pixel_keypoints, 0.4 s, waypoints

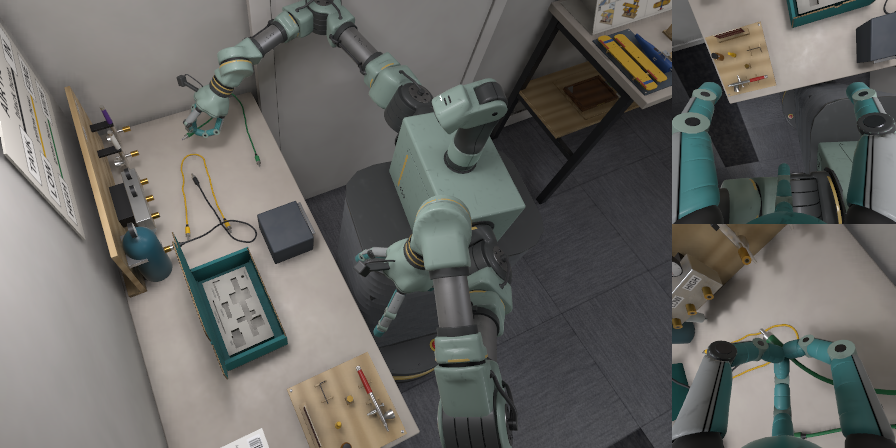R -389 -254 1318, -59 61 53, 43 -32 84, 1, tips 0 -8 130, 9 2 134, -9 2 134. L 101 123 888, -22 50 84, -65 -71 25, 142, tips 0 82 147, 71 -41 147, -71 -41 147. Base. Camera 1166, 6 -47 -88

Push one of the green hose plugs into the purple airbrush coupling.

R355326502332363512336362506t500508495i482493486m518492486 L576555500 B500500500
